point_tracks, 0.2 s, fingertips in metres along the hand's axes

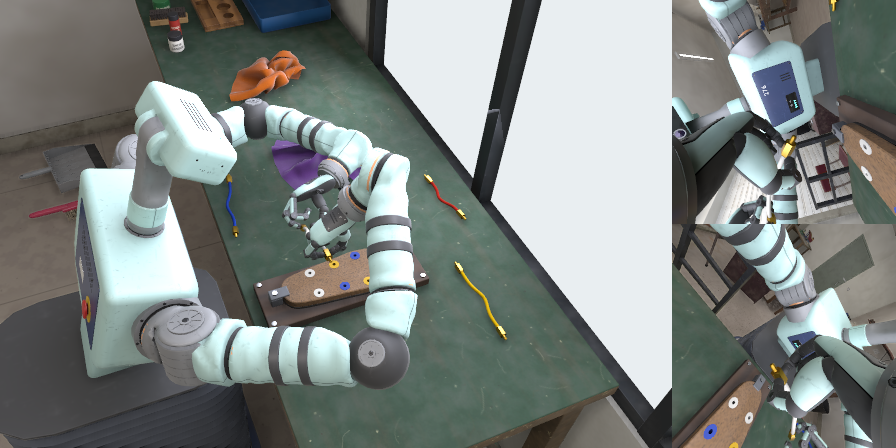R -20 55 1134, -6 55 83, -93 27 -25, 3, tips 15 27 91, 15 48 92, 5 38 53. L -60 12 1261, 1 96 -27, 97 6 25, 9, tips 14 -24 91, 15 -54 91, 5 -37 62. Base. Camera 1084, 0 -67 -74
0: (327.6, 216.3, 1.034)
1: (330.1, 251.9, 1.137)
2: (317.9, 255.6, 1.131)
3 thumb: (0.015, 0.027, 0.091)
4 index: (0.015, 0.048, 0.092)
5 middle: (0.005, 0.038, 0.053)
10: (304.6, 171.9, 1.294)
11: (311.5, 229.3, 1.265)
12: (297.4, 228.5, 1.257)
13 thumb: (0.014, -0.024, 0.091)
14 index: (0.015, -0.054, 0.091)
15 middle: (0.005, -0.037, 0.062)
base: (0.000, 0.000, 0.000)

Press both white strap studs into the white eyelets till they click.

0: (327.6, 216.3, 1.034)
1: (329.1, 252.2, 1.137)
2: (318.7, 255.4, 1.132)
3 thumb: (0.015, 0.039, 0.084)
4 index: (0.017, 0.038, 0.087)
10: (307.9, 172.5, 1.295)
11: (311.1, 229.9, 1.264)
12: (297.6, 228.3, 1.257)
13 thumb: (0.014, -0.026, 0.091)
14 index: (0.015, -0.053, 0.091)
